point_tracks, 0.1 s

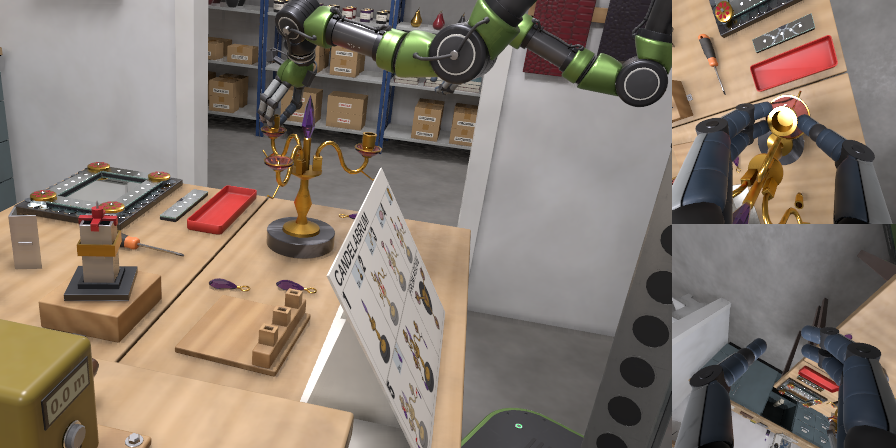R 265 -365 1629, -39 71 58, 25 69 -68, 38, tips 0 -28 146, 12 27 146, -12 27 146. L -134 -232 1393, -44 82 37, 53 -9 84, 27, tips 0 23 144, 12 -21 146, -12 -22 146. Base. Camera 602, 9 -91 -39
0: (461.8, 40.7, 1.559)
1: (433.9, 75.6, 1.649)
2: (442.0, 87.8, 1.609)
3: (0.000, -0.028, 0.146)
4: (0.012, 0.027, 0.146)
5: (-0.012, 0.027, 0.146)
10: (297.0, 68.5, 1.349)
11: (280.5, 118.4, 1.413)
12: (267.4, 117.4, 1.373)
13: (0.000, 0.023, 0.144)
14: (0.012, -0.021, 0.146)
15: (-0.012, -0.022, 0.146)
base: (0.000, 0.000, 0.000)

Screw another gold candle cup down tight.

0: (461.5, 40.8, 1.560)
1: (433.7, 75.7, 1.649)
2: (441.8, 87.8, 1.610)
3: (0.000, -0.027, 0.146)
10: (295.5, 66.5, 1.376)
11: (274.8, 117.2, 1.419)
12: (273.3, 117.8, 1.373)
13: (0.000, 0.023, 0.145)
